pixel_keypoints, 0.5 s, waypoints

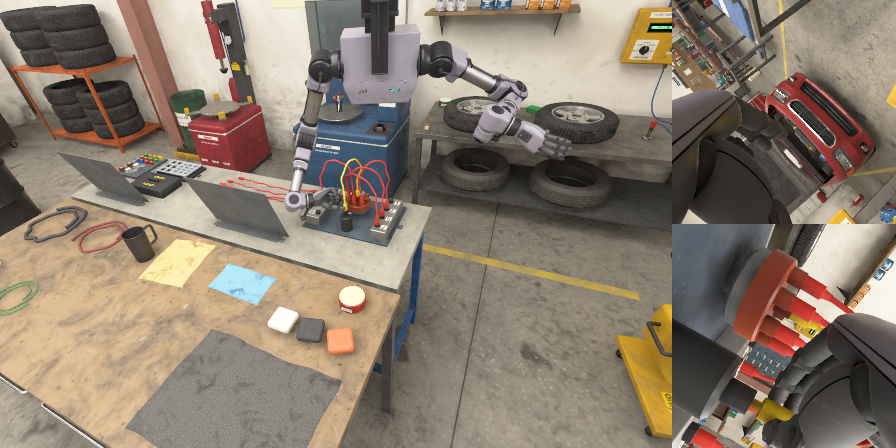R 34 -78 1543, 90 34 -26, 42 -57 71, 11, tips 14 33 124, 22 59 125, 5 59 125, -12 43 56, -28 40 51. L 739 -272 1190, 98 -2 19, -12 -82 57, 96, tips 15 12 123, 26 -105 124, 5 -106 125, -16 -106 122, -40 -102 103. Base. Camera 1019, -8 -79 -61

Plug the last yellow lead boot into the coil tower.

R483462503505478507507474501t504530487i499485494m500485493r500500500l500499501 L684378500 B500500500
